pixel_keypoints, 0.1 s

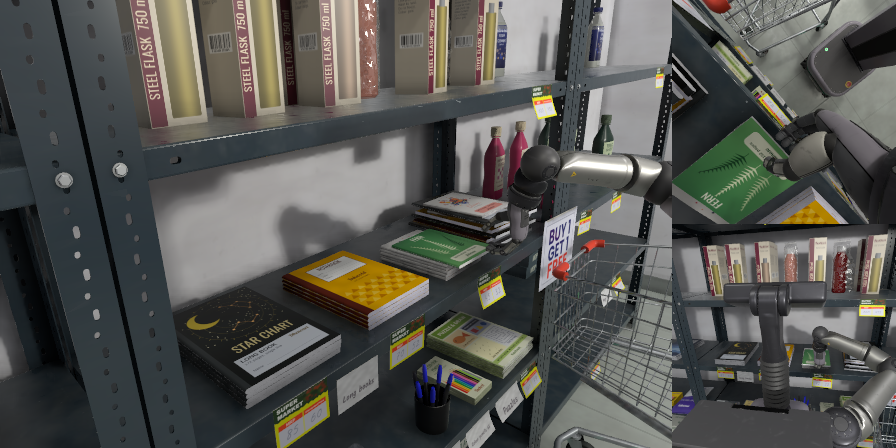R 338 28 1026, -56 33 76, 40 91 -10, 27, tips 13 20 104, 17 59 105, 4 59 105, -11 60 102. Base. Camera 459, -5 -95 -32

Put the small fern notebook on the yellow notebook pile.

R701490504649505503656530504t500500500i500500500m500500501r500501500 B500500500
